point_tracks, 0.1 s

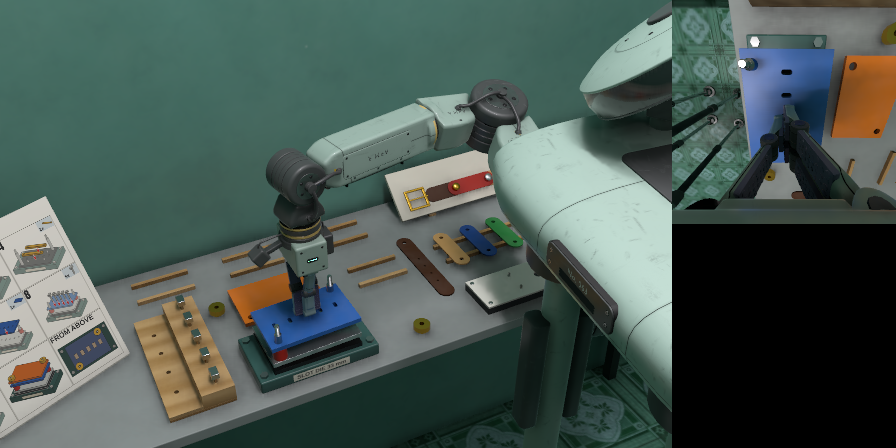R -46 132 1386, 5 82 57, -41 -50 76, 0. Base. Camera 1774, -5 -82 -57
0: (301.2, 244.7, 1.318)
1: (309.0, 307.8, 1.379)
2: (304.3, 300.7, 1.394)
base: (0.000, 0.000, 0.000)

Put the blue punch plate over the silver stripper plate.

0: (301.5, 249.4, 1.324)
1: (309.4, 312.1, 1.384)
2: (304.7, 304.9, 1.399)
